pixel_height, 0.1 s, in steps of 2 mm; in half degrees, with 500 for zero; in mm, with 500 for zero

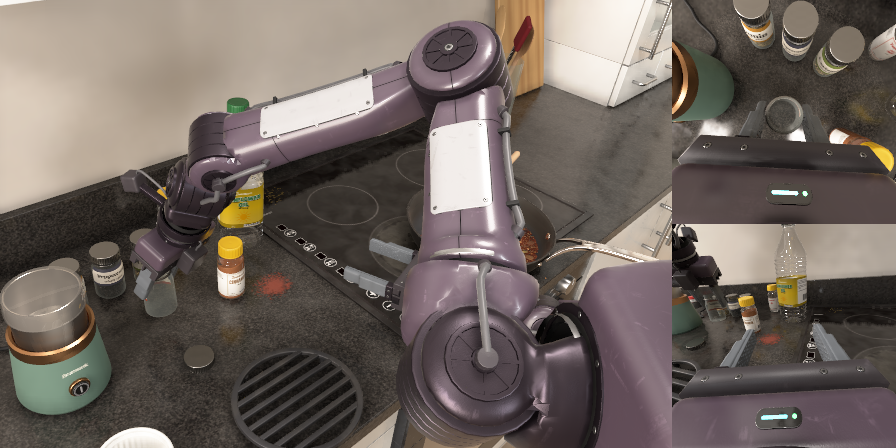R 93 600 762, -87 4 49, 49 0 87, 78. L -219 604 690, -38 91 18, 48 3 88, 46. Camera 1600, 4 57 82, 100 -8 0

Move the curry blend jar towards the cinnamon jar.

R363259500500500500503 L186273505496536492490
